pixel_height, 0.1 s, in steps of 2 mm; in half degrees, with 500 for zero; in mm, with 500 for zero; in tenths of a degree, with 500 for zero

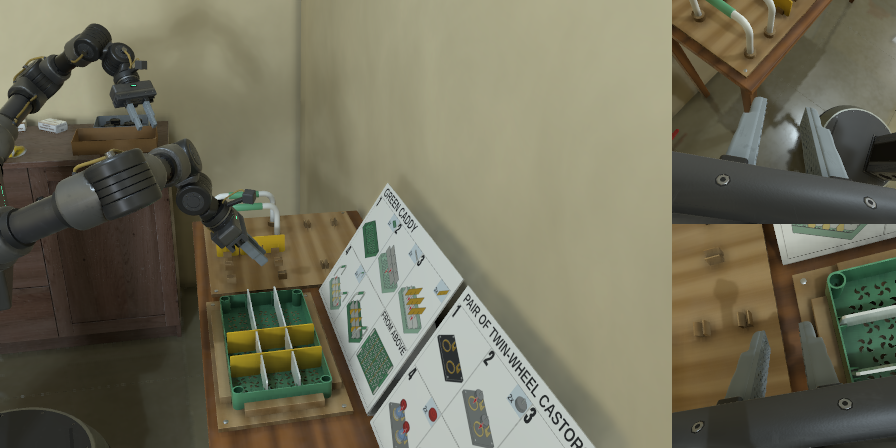R -147 700 1274, 62 77 15, 23 1 -97, 27. L -500 544 1716, 45 70 -56, -78 0 -63, 31. Base. Camera 1606, 1 44 90, 100 -3 0

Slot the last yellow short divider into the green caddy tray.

R256241453500500500500 L145123531 B500500500
